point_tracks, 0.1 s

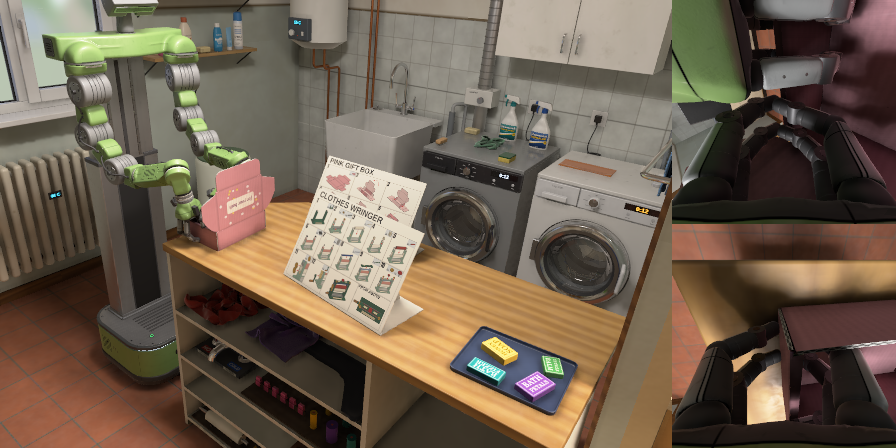R -495 46 1895, 13 86 50, 61 -47 64, 6, tips 18 -11 142, 18 11 143, -18 11 143, -18 -10 141. L -434 9 1832, -36 89 -29, 48 44 75, 0, tips 19 -5 138, 18 -12 148, -18 -10 147, -18 -1 142. Base. Camera 1739, 4 -90 -43
0: (186.9, 206.5, 1.835)
1: (193.2, 237.6, 1.887)
2: (198.9, 234.1, 1.903)
3: (0.018, -0.011, 0.142)
4: (0.018, 0.011, 0.143)
5: (-0.018, 0.011, 0.143)
6: (-0.018, -0.010, 0.141)
10: (223.6, 195.3, 1.866)
11: (210.9, 227.0, 1.839)
12: (207.1, 224.4, 1.824)
13: (0.019, -0.005, 0.138)
14: (0.018, -0.012, 0.148)
15: (-0.018, -0.010, 0.147)
16: (-0.018, -0.001, 0.142)
base: (0.000, 0.000, 0.000)

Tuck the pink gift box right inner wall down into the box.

0: (187.1, 207.2, 1.836)
1: (193.3, 238.2, 1.888)
2: (199.1, 234.6, 1.905)
3: (0.018, -0.010, 0.142)
4: (0.018, 0.012, 0.143)
5: (-0.018, 0.007, 0.141)
6: (-0.018, -0.005, 0.140)
10: (223.2, 198.6, 1.871)
11: (210.7, 230.4, 1.845)
12: (206.9, 227.9, 1.830)
13: (0.019, -0.004, 0.140)
14: (0.018, 0.014, 0.135)
15: (-0.018, 0.013, 0.136)
16: (-0.018, -0.012, 0.137)
